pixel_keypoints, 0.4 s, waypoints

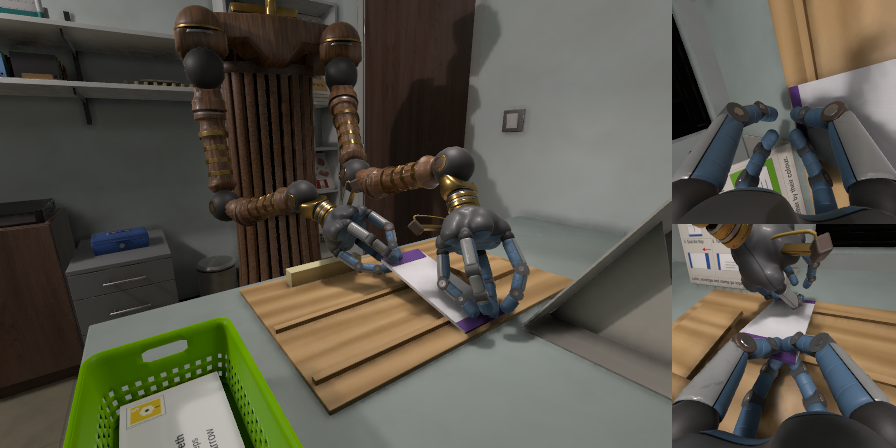R 120 79 696, 74 53 -43, -62 77 -12, 6, tips 0 -13 177, 11 -3 175, -2 13 177, -12 3 177. L 261 139 551, 7 91 -41, -83 28 49, 33, tips 0 26 179, 26 0 179, 0 -26 179, -26 0 179. Base. Camera 330, -2 -96 -26

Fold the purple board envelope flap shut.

R512508500556548501551559502t500528479i466506472m503459465r541496465 L637491504638590506670581506t500500500i500500500m500500500r495503501 B500500500
